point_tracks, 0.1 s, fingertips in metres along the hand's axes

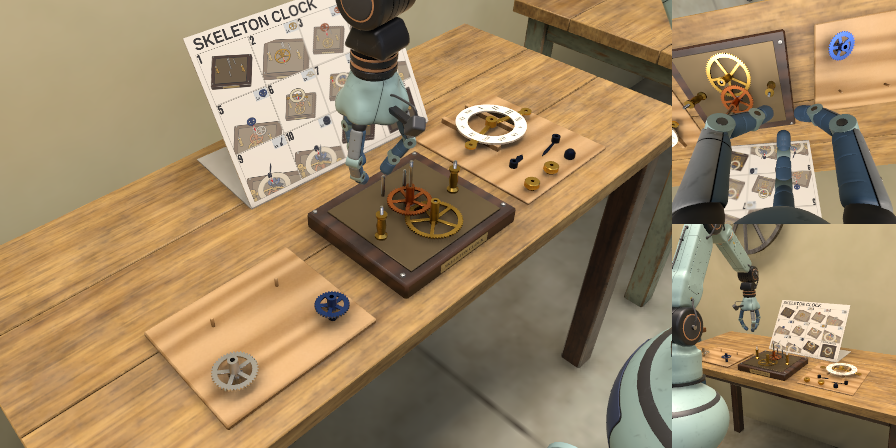R 47 -82 955, 0 75 67, -100 4 -4, 29, tips 0 -23 147, 19 11 147, -20 11 147. Base. Camera 758, -3 -75 -66
0: (371.6, 89.3, 0.875)
1: (385.8, 163.8, 0.956)
2: (351.1, 164.9, 0.954)
3 thumb: (0.000, -0.023, 0.147)
4 index: (0.019, 0.011, 0.147)
5 middle: (-0.020, 0.011, 0.147)
base: (0.000, 0.000, 0.000)

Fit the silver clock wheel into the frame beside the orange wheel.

0: (345.9, 112.0, 0.849)
1: (362.9, 187.1, 0.929)
2: (327.0, 188.2, 0.928)
